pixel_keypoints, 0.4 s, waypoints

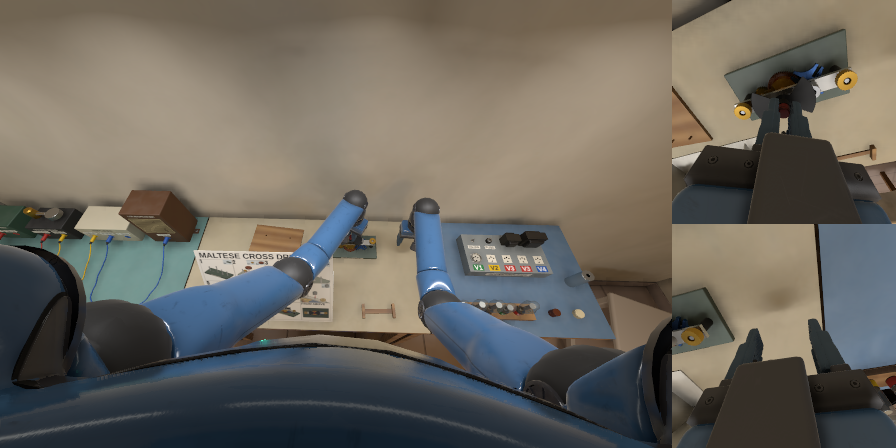R 278 70 949, 0 51 86, 100 7 -4, 60. L 60 46 951, 0 51 86, 85 45 -27, 15. Base. Camera 941, 0 -51 -86

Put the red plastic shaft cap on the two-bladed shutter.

R579502501 L516492501519520499509512502 B500500500
